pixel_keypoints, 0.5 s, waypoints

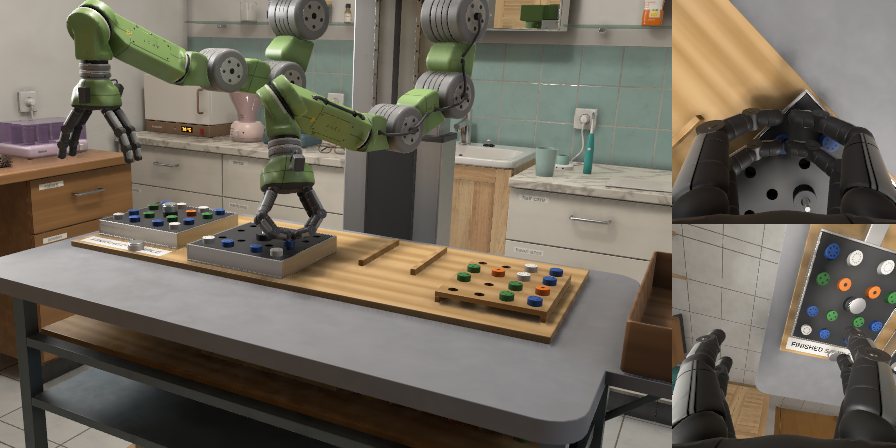R -479 -143 1428, -3 97 24, 97 8 -21, 126, tips 18 -74 147, 18 74 147, -18 74 147, -18 -74 147. L -77 31 1222, 8 99 -13, -95 4 -30, 4, tips 18 11 130, 18 -9 130, -18 -9 128, -18 9 128. Base. Camera 390, 3 -97 -24

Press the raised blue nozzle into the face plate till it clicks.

R261304500 L451441503451543504462542503t500496498i500504497m500504499r500496500 B500500500
